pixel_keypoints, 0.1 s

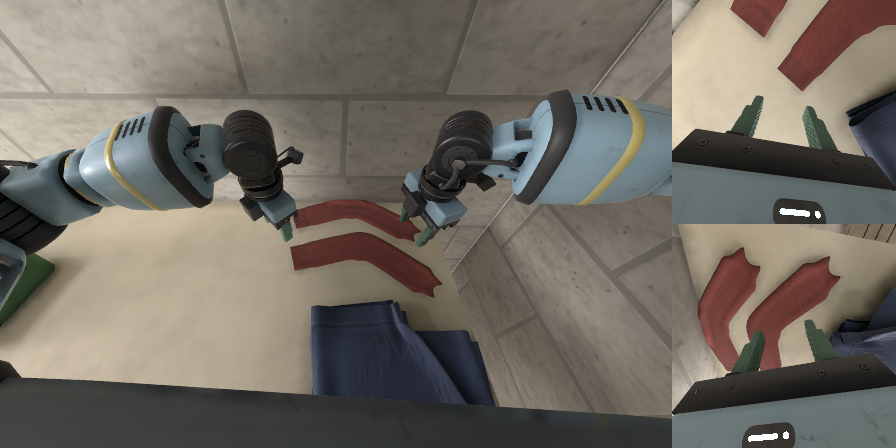R 166 10 481, -4 57 82, 37 77 -52, 56. L -126 4 487, -3 55 84, 68 62 -38, 56. Base. Head 3 49. Camera 519, 0 -66 -75

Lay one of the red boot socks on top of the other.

R597443539566484524586519533 L432439546455506544433483529 B500500500 E500500
